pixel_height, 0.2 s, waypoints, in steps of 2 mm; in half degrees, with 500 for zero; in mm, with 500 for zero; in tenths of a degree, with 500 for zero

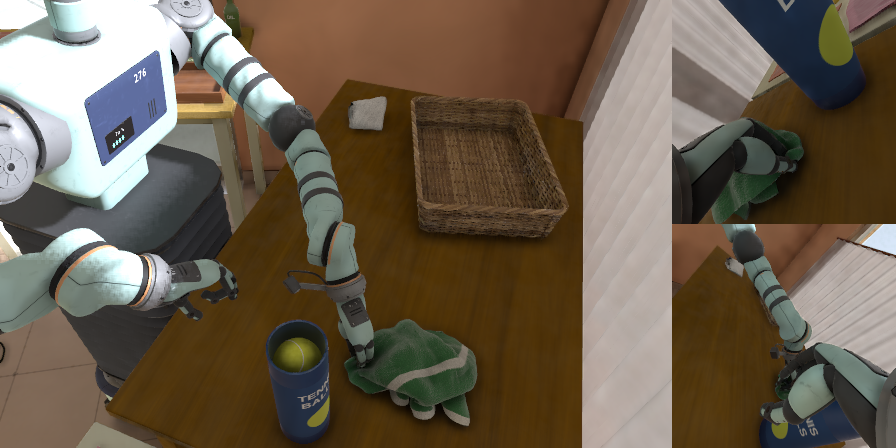R -170 547 394, 12 99 8, 84 -14 52, 26, tips 13 13 105, 13 66 105, 5 37 63. L 34 721 412, 3 100 -5, -48 6 87, 0, tips 13 -38 105, 14 -53 106, 5 -37 58. Base. Camera 1514, 0 70 71, 100 0 0

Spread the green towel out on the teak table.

R216303483500499500501t500501500i500500500m500500500 L355354397501501501501t501484494i502515495m500500497 B500500500
